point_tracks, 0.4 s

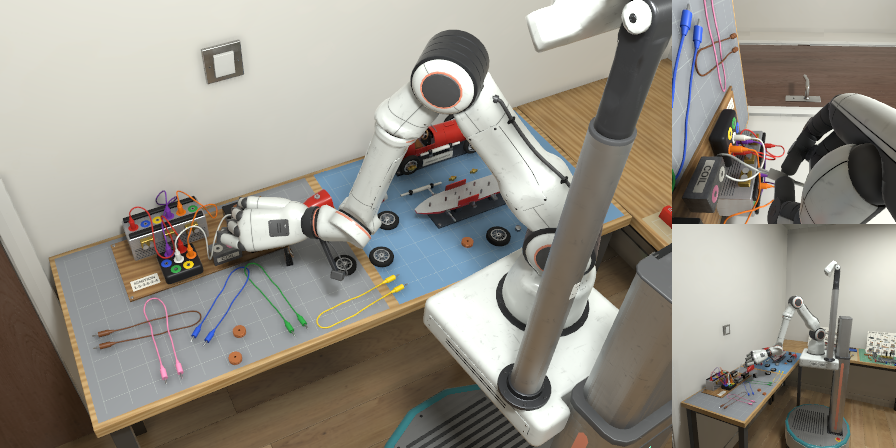R -207 8 1557, -51 -12 85, -86 15 -49, 0, tips 25 60 154, 25 86 156, 9 64 89, -14 60 80, -31 60 72. Base. Camera 1269, -1 -69 -73
0: (262.6, 234.1, 1.455)
1: (243.5, 226.1, 1.562)
2: (234.9, 227.5, 1.553)
3: (0.025, 0.060, 0.154)
4: (0.025, 0.086, 0.156)
5: (0.009, 0.064, 0.089)
6: (-0.014, 0.060, 0.080)
7: (-0.031, 0.060, 0.072)
base: (0.000, 0.000, 0.000)

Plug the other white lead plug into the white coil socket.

0: (232.0, 240.3, 1.470)
1: (223.4, 214.7, 1.572)
2: (214.2, 216.7, 1.566)
3: (0.026, 0.068, 0.150)
4: (0.026, 0.078, 0.153)
